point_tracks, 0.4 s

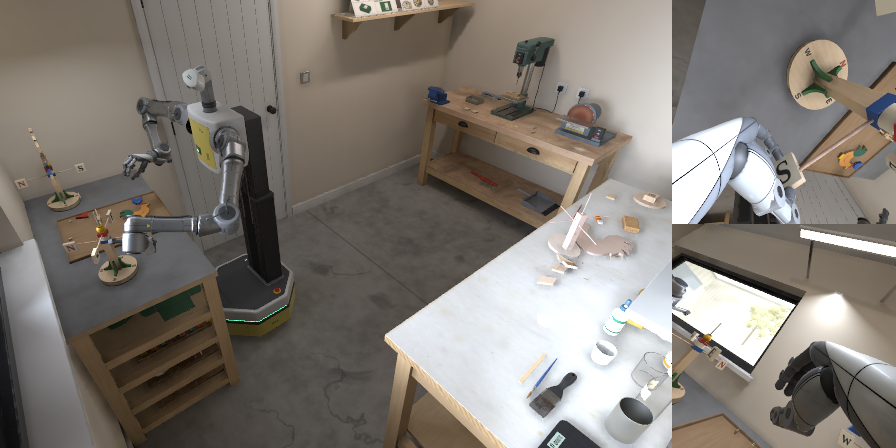R -1033 -245 2000, -38 90 -23, -31 -36 -88, 23, tips 15 31 134, 25 70 135, 7 71 135, -11 43 71. L -807 45 1690, -24 -57 78, -3 -80 -60, 24, tips 15 -23 122, 17 -78 123, 7 -48 68, -11 -46 60. Base. Camera 2081, 0 -81 -59
0: (141.3, 153.9, 2.028)
1: (132.9, 176.4, 2.019)
2: (126.3, 172.3, 1.981)
3: (0.015, 0.031, 0.134)
4: (0.025, 0.070, 0.135)
5: (0.007, 0.071, 0.135)
6: (-0.011, 0.043, 0.071)
10: (141.2, 251.3, 1.596)
11: (143.4, 229.5, 1.677)
12: (146.7, 237.7, 1.703)
13: (0.015, -0.023, 0.122)
14: (0.017, -0.078, 0.123)
15: (0.007, -0.048, 0.068)
16: (-0.011, -0.046, 0.060)
base: (0.000, 0.000, 0.000)

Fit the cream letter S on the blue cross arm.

0: (141.4, 153.9, 2.028)
1: (132.9, 176.3, 2.020)
2: (126.3, 172.3, 1.981)
3: (0.016, 0.031, 0.134)
4: (0.025, 0.071, 0.136)
6: (-0.011, 0.044, 0.071)
10: (140.4, 251.4, 1.595)
11: (143.2, 231.0, 1.681)
12: (145.4, 236.3, 1.698)
13: (0.015, -0.029, 0.121)
14: (0.018, -0.072, 0.122)
16: (-0.011, -0.047, 0.060)
